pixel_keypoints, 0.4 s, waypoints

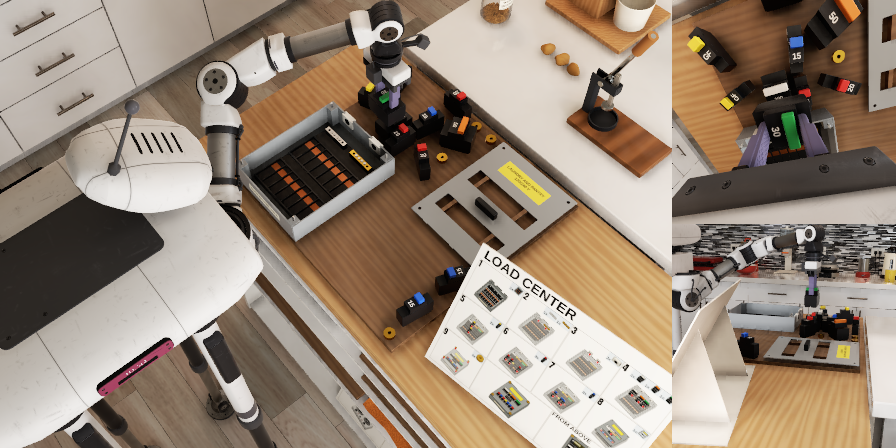R 115 -289 1733, 6 52 85, 57 68 -46, 40. Base. Camera 1476, -6 -54 -84

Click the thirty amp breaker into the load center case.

R518297475510351470532354482 B500500500
